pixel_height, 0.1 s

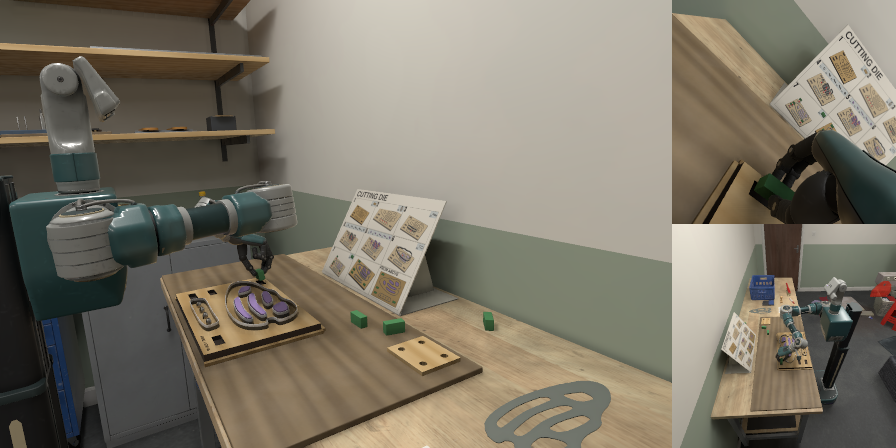R -241 347 1146, 18 98 -4, 86 -14 48, 12, tips 15 32 124, 24 59 125, 6 58 125, -10 43 56, -22 42 51. Base. Camera 416, -1 19 98, 100 5 0

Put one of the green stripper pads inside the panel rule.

R258269069500500500488t501516495i499493498m499491496r500499500l501499501 B500500500
